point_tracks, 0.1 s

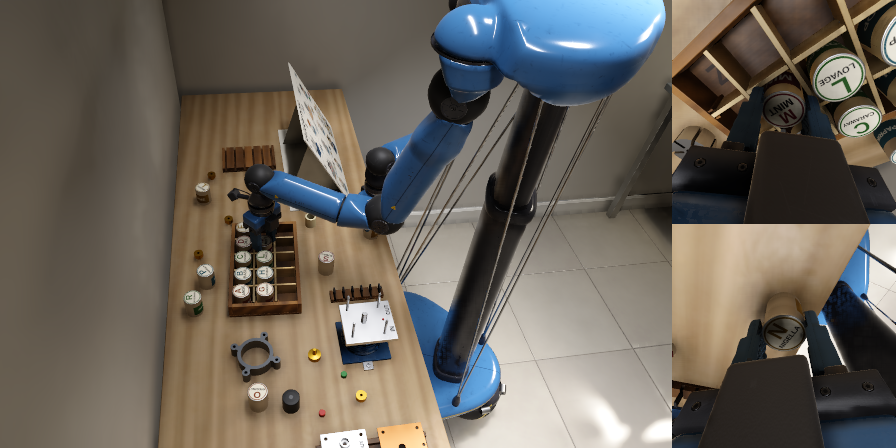R 105 -5 1602, -5 71 71, 77 -43 48, 43. L -197 48 1517, -5 71 71, -64 52 -57, 42. Base. Camera 2017, 5 -71 -71
0: (375.4, 190.1, 1.517)
1: (363.2, 225.9, 1.587)
2: (379.3, 216.6, 1.617)
10: (260.8, 208.7, 1.432)
11: (254.8, 246.8, 1.499)
12: (270.9, 234.4, 1.535)
base: (0.000, 0.000, 0.000)

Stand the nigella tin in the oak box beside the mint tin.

0: (375.3, 190.1, 1.517)
1: (364.4, 225.2, 1.589)
2: (378.0, 217.3, 1.614)
10: (260.7, 208.8, 1.432)
11: (252.5, 248.6, 1.495)
12: (273.1, 232.8, 1.540)
